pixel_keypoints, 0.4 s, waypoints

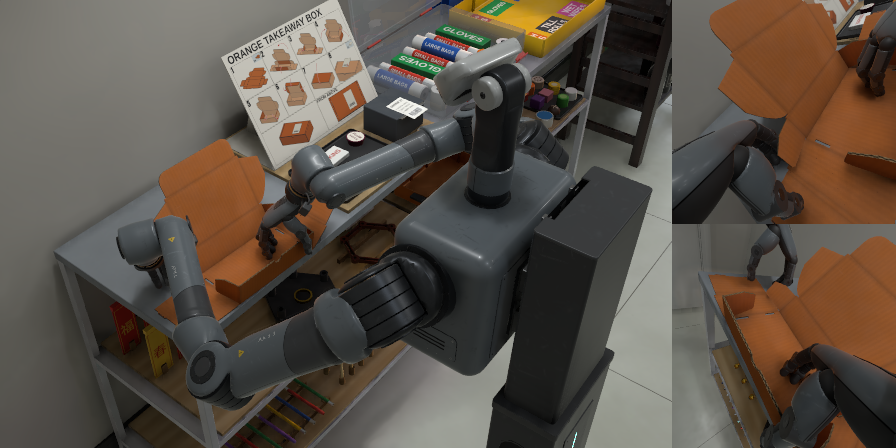R -103 56 1755, 23 80 55, -95 5 32, 72, tips 16 2 123, 28 91 125, 6 90 124, -17 91 121. L -332 130 1669, 23 79 56, 32 49 -81, 50, tips 17 -14 124, 27 -80 125, 6 -81 125, -16 -80 121. Base. Camera 2002, -2 -76 -65

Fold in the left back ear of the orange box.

R436480508474543504432549507t500502500i500498500m500524499r500500500 L343502500360587498353562497t500499500i500501500m500500500r500500500
